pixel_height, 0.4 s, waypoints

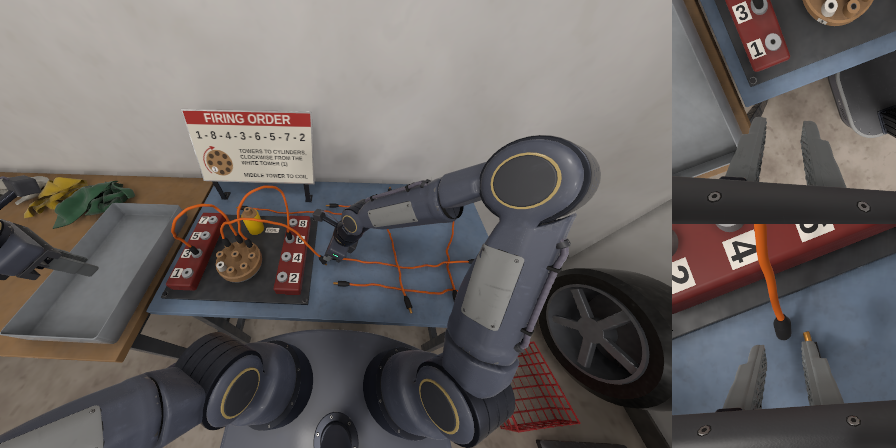R -19 611 351, -34 93 11, 32 0 95, 28. L -485 389 195, 9 98 18, 88 0 -47, 28. Base. Head 3 53. Camera 701, 0 80 60, 100 0 0

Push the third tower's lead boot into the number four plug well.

R323258035500499499500 L081264312 B500500500
